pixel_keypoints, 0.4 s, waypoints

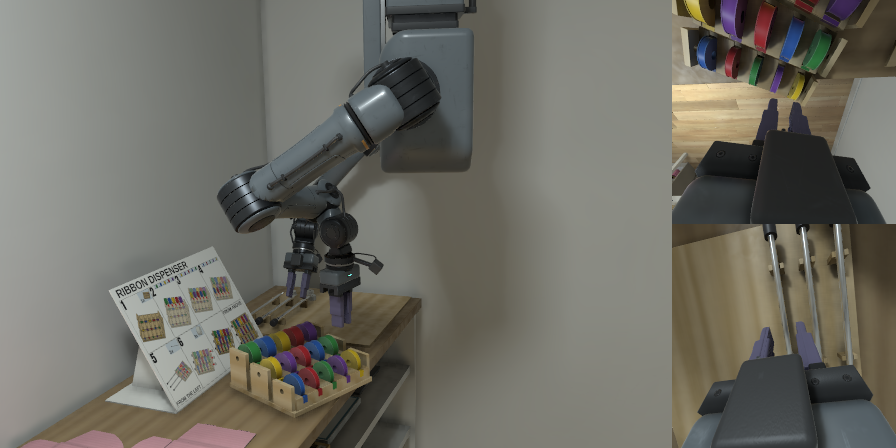R -120 212 2037, -14 96 -25, -94 -5 35, 34. L 12 217 1523, 3 98 20, 56 -18 81, 20. Base. Camera 677, -3 -98 -20

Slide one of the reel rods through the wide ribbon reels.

R480543507481600507466598508 L503565500509637500500645500 B505495537
